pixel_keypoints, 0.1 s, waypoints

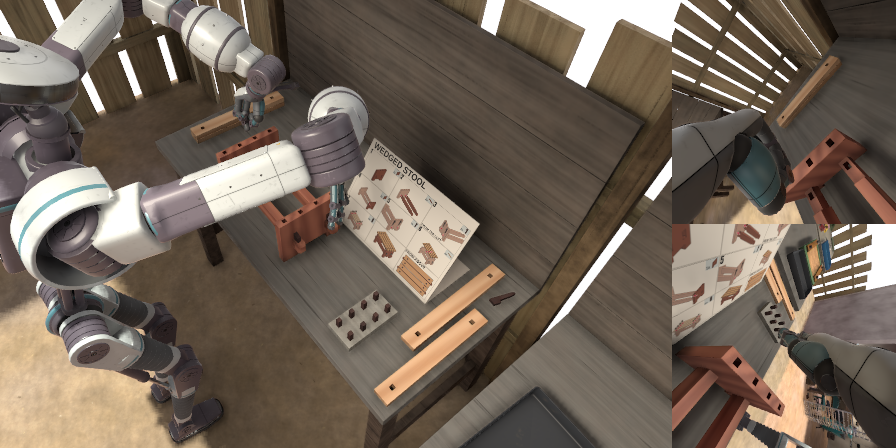R -72 -83 1439, -62 62 48, 49 79 -38, 33, tips 76 125 93, 37 175 122, 6 182 133. L -283 -304 1611, -20 80 57, 56 57 -60, 0, tips 33 -52 105, 26 -61 149, 8 -55 94. Base. Camera 1323, 0 -61 -79

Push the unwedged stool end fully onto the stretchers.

R500412501472451496475458504t493475515i487432536m499415518 L414302500412357500409353500t498500497i498495504m500500500 B500500500
